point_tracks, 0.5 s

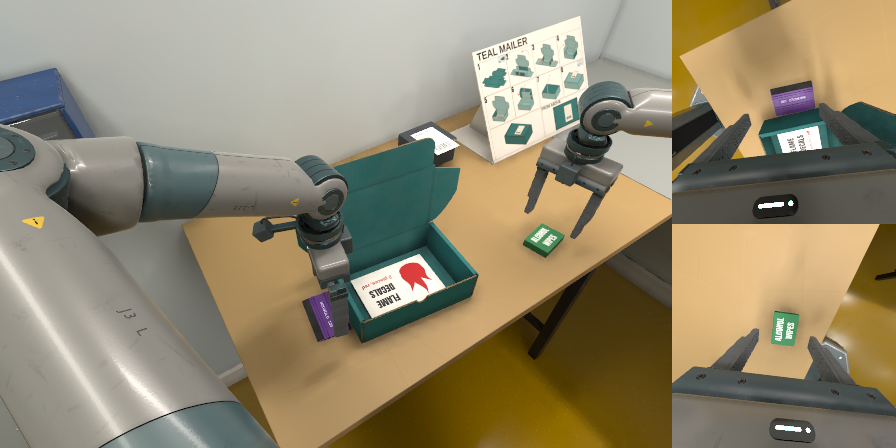R 463 -11 842, 6 70 71, 65 52 -56, 92. L -12 134 717, 6 71 70, -30 -66 69, 128. Base. Camera 692, -6 -71 -71
0: (572.5, 173.2, 0.757)
1: (527.6, 204.9, 0.874)
2: (577.8, 231.6, 0.810)
10: (322.8, 253.4, 0.632)
11: (317.4, 266.6, 0.767)
12: (340.9, 330.9, 0.666)
base: (0.000, 0.000, 0.000)

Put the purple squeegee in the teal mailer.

0: (572.3, 173.2, 0.758)
1: (527.4, 204.9, 0.874)
2: (577.6, 231.5, 0.811)
10: (322.7, 256.5, 0.639)
11: (315.2, 269.6, 0.773)
12: (342.9, 332.3, 0.673)
